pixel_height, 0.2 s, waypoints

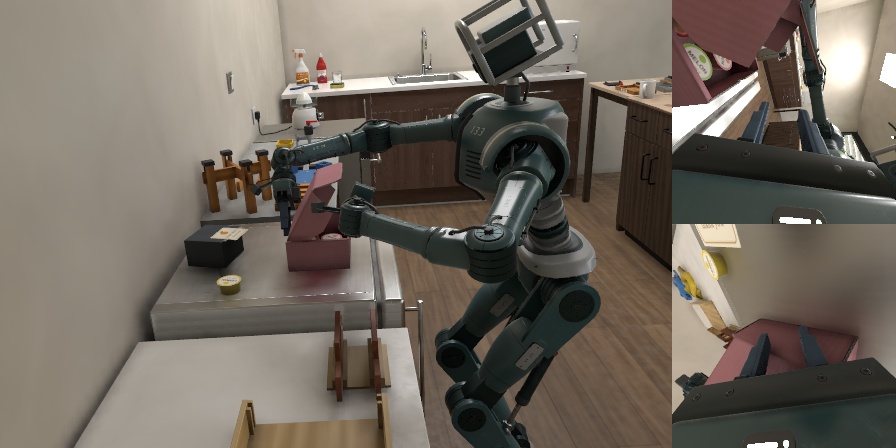R -176 555 1473, 3 74 -67, 1 67 74, 41. L 20 443 1326, 6 15 99, 40 -91 11, 40. Base. Camera 671, -3 35 94, 100 7 0

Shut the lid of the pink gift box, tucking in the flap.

R285227116 L371171288452516547529 B500500500
